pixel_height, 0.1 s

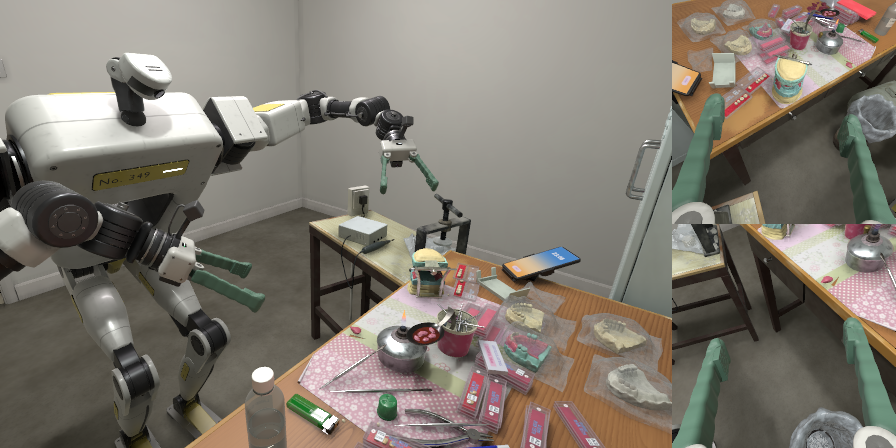R -159 365 607, 79 55 28, 37 -5 -93, 124. L 197 262 944, 13 52 -84, -99 3 -13, 124. Camera 453, 0 37 93, 100 -1 0

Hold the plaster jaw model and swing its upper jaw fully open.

R277281081502508493500 L414195173498501502500
